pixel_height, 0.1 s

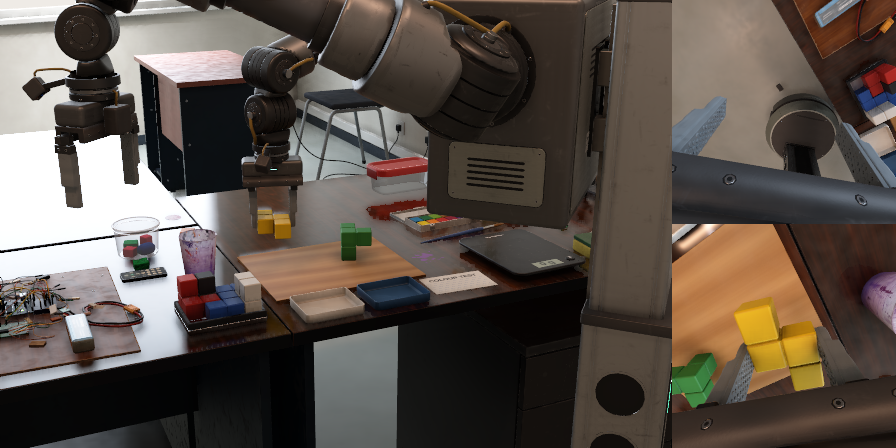R -124 508 1537, -1 100 1, -99 -1 -12, 60. L -319 318 1115, 0 100 0, 41 0 91, 110. Base. Camera 621, 0 32 95, 100 1 0

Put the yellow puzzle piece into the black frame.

R264215131500527500490 L103185303500500500500 B500500500
